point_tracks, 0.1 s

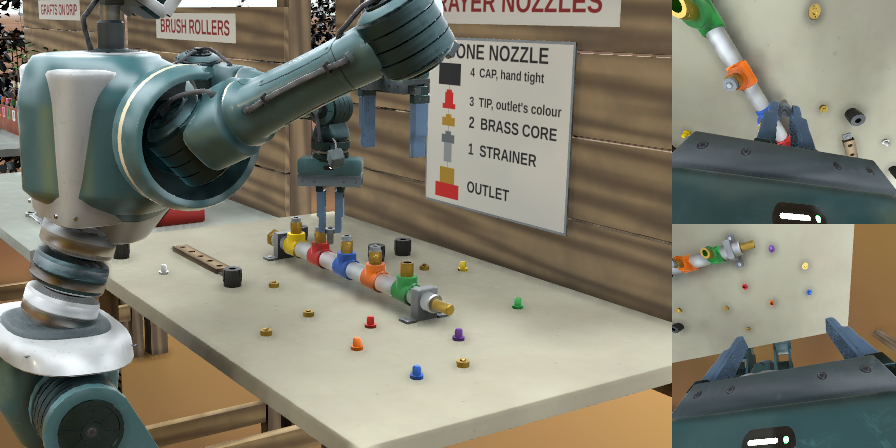R 78 -113 1387, 0 98 21, 53 18 -83, 110. L -10 2 1745, 0 98 22, -99 -3 11, 17. Base. Camera 499, 0 -98 -21
0: (391.9, 56.0, 1.362)
1: (365.0, 137.4, 1.441)
2: (418.3, 148.0, 1.333)
10: (329.6, 157.1, 1.719)
11: (319.0, 224.0, 1.747)
12: (339.9, 224.6, 1.743)
base: (0.000, 0.000, 0.000)

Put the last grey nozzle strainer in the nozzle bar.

0: (392.0, 56.2, 1.361)
1: (365.0, 137.6, 1.441)
2: (418.2, 148.2, 1.333)
10: (355.3, 155.3, 1.685)
11: (349.4, 223.8, 1.712)
12: (361.0, 224.1, 1.710)
